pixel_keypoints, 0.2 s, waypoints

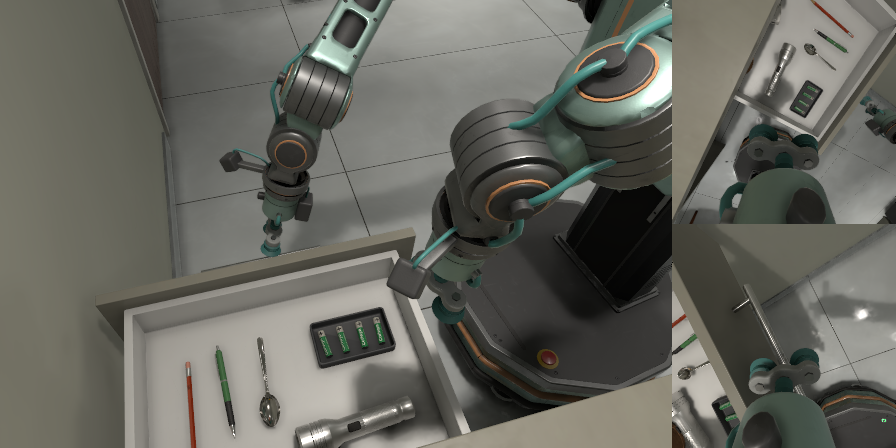R -104 25 819, -25 74 63, -3 -65 76, 40. L 99 67 512, -11 58 80, -51 -73 46, 40. Camera 728, 0 -61 -79

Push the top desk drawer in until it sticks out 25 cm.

R455458475 L635493500
